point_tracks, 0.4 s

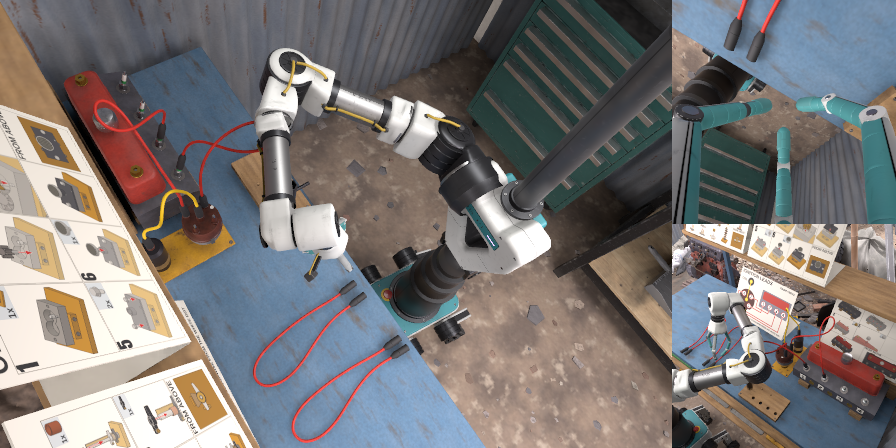R -1 63 1144, 11 20 97, -60 -77 22, 31, tips 0 -22 200, 19 11 200, -19 11 199. Camera 1218, 13 -38 -91
0: (328.5, 241.5, 1.027)
1: (341.1, 258.0, 1.139)
2: (328.3, 241.3, 1.150)
3: (0.000, -0.022, 0.200)
4: (0.019, 0.011, 0.200)
5: (-0.019, 0.011, 0.199)

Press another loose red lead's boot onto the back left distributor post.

0: (342.9, 274.6, 1.058)
1: (354.3, 287.9, 1.168)
2: (341.6, 271.3, 1.180)
4: (0.019, 0.011, 0.199)
5: (-0.020, 0.010, 0.199)
